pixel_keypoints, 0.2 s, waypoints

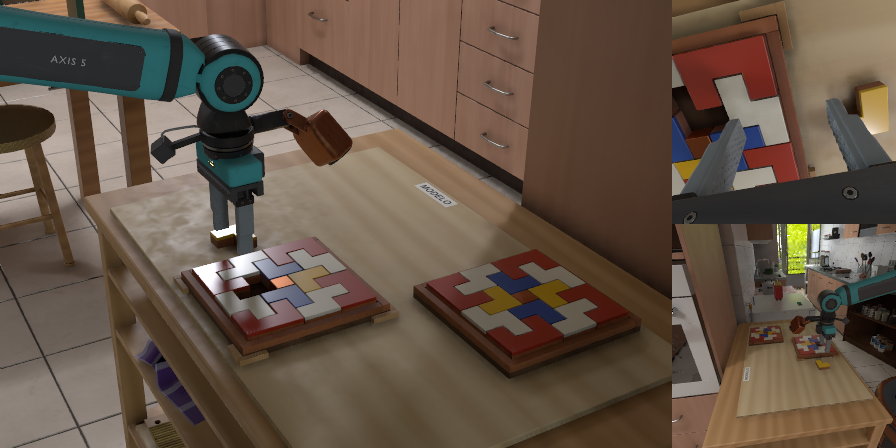R -140 11 1327, 0 89 46, -50 -40 77, 67. Camera 704, 0 -88 -47

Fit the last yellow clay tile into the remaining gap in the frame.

R398371541416507541388469538
